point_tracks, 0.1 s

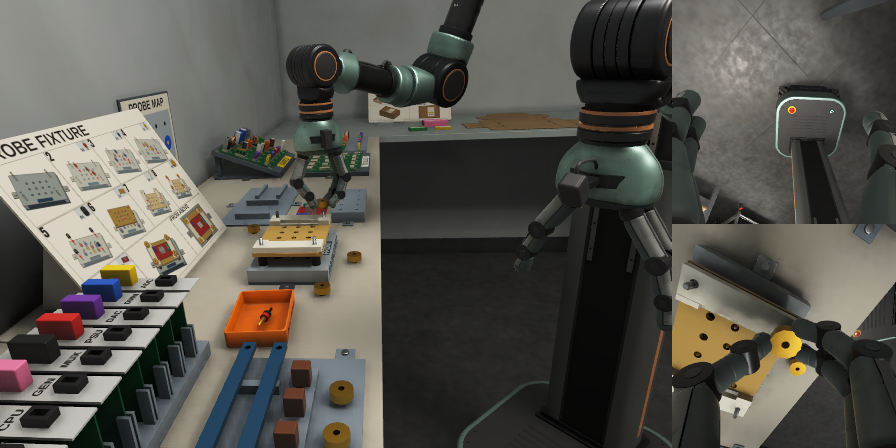R -26 -45 856, 5 94 35, 90 -20 40, 15, tips 0 -17 145, 12 14 146, -12 15 146. L 261 61 474, 5 94 35, -61 -25 75, 126, tips 0 75 145, 12 -74 147, -12 -74 147. Base. Camera 348, -5 -94 -35
0: (316.6, 133.6, 0.814)
1: (312.3, 200.2, 0.849)
2: (329.4, 196.9, 0.863)
3: (0.000, -0.017, 0.145)
4: (0.012, 0.014, 0.146)
5: (-0.012, 0.015, 0.146)
10: (606.8, 168.3, 0.432)
11: (523.5, 260.6, 0.529)
12: (671.3, 310.0, 0.419)
13: (0.000, 0.075, 0.145)
14: (0.012, -0.074, 0.147)
15: (-0.012, -0.074, 0.147)
base: (0.000, 0.000, 0.000)

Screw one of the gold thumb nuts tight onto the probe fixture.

0: (317.3, 135.9, 0.816)
1: (316.0, 201.5, 0.854)
2: (326.0, 199.6, 0.862)
3: (0.000, -0.005, 0.140)
4: (0.012, 0.004, 0.142)
5: (-0.012, 0.005, 0.142)
10: (606.8, 168.2, 0.432)
11: (523.4, 260.5, 0.529)
12: (671.2, 309.9, 0.419)
